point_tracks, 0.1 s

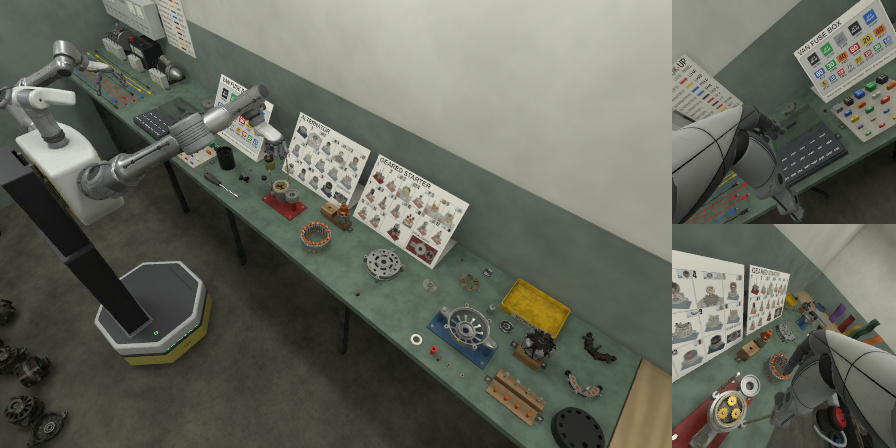R -238 -269 1515, -1 74 67, 86 36 -38, 18, tips 16 27 122, 17 75 124, 7 47 80, -11 44 71. L -1066 -644 1794, -1 65 76, -66 56 -50, 104, tips 9 10 133, 25 -112 135, 6 -113 135, -11 -113 131. Base. Camera 1254, 2 -65 -76
0: (272.8, 128.9, 1.434)
1: (272.0, 154.6, 1.522)
2: (279.6, 157.4, 1.508)
3: (0.016, 0.027, 0.122)
4: (0.017, 0.075, 0.124)
5: (0.007, 0.047, 0.080)
6: (-0.011, 0.044, 0.071)
10: (99.5, 63.2, 1.704)
11: (98.5, 92.8, 1.764)
12: (123.3, 82.8, 1.825)
13: (0.009, 0.010, 0.133)
14: (0.025, -0.112, 0.135)
15: (0.006, -0.113, 0.135)
16: (-0.011, -0.113, 0.131)
base: (0.000, 0.000, 0.000)

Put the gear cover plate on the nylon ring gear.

0: (273.5, 129.5, 1.434)
1: (272.6, 155.1, 1.522)
2: (280.2, 157.9, 1.508)
6: (-0.011, 0.043, 0.070)
10: (99.8, 63.1, 1.702)
11: (98.8, 92.8, 1.762)
12: (123.6, 82.8, 1.824)
base: (0.003, -0.021, 0.000)
